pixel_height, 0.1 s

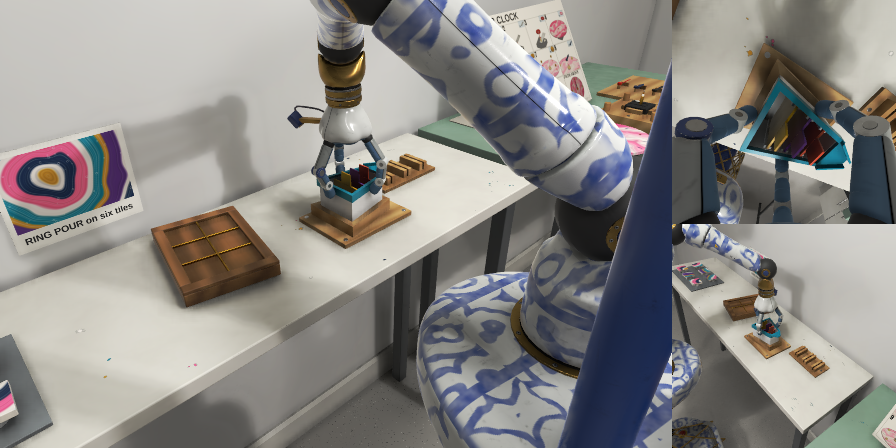R 6 412 826, 2 100 1, 74 -3 67, 77, tips 0 -42 145, 43 22 146, -43 21 146. Base. Camera 492, -2 51 86, 100 4 0

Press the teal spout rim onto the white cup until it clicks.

R347176093500500500522t500486501i508507500m493507500 B500500500
